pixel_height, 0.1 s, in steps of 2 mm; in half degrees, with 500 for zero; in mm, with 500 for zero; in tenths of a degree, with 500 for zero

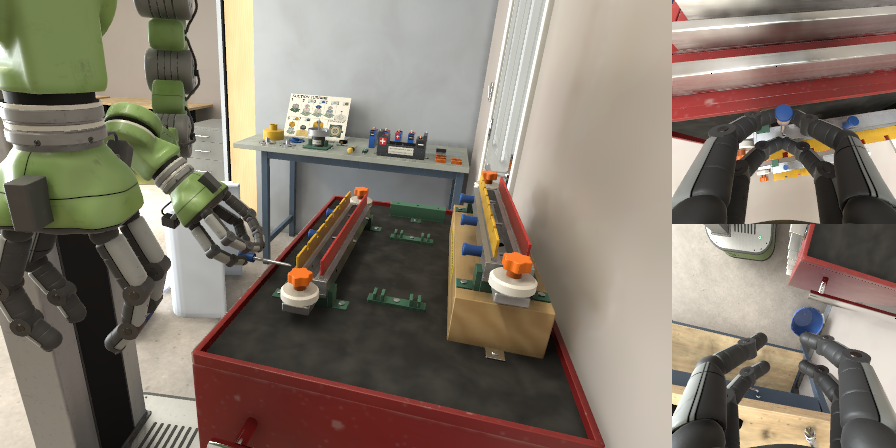R -191 215 297, 0 100 0, 100 0 2, 35, tips 19 -26 147, 18 26 147, -18 25 147, -18 -25 147. L -126 301 629, 71 70 -6, 25 -17 95, 9, tips 19 12 145, 18 -13 145, -18 -6 145, -18 3 145. Base. Camera 1315, 2 37 93, 100 -5 0

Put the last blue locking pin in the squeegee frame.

R093320550500500500501t500500500i500500500m500500500r500499500 L250247507500500498491t500474485i500538476m500537473r500464472 B500500500
